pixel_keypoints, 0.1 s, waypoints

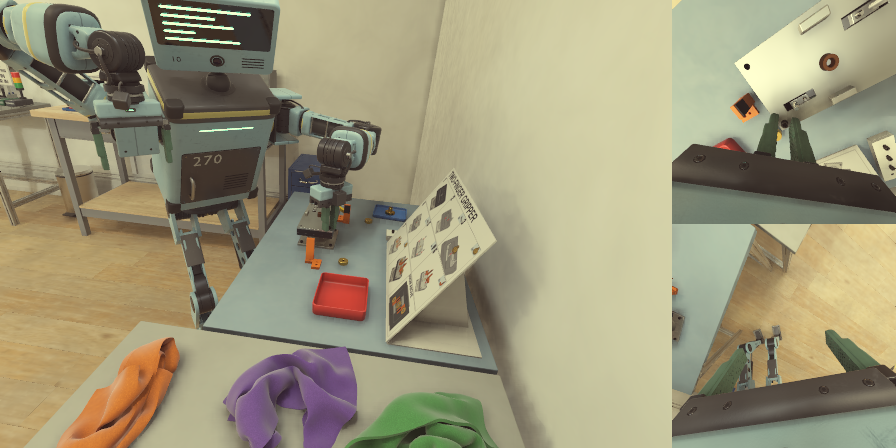R -423 -137 744, -6 89 44, -80 22 -56, 110. L -19 4 979, -7 89 44, 78 -23 58, 16. Base. Camera 531, 7 -89 -45

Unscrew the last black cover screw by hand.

R292315500335397500268408500 L495441500497499494488501505 B500500500
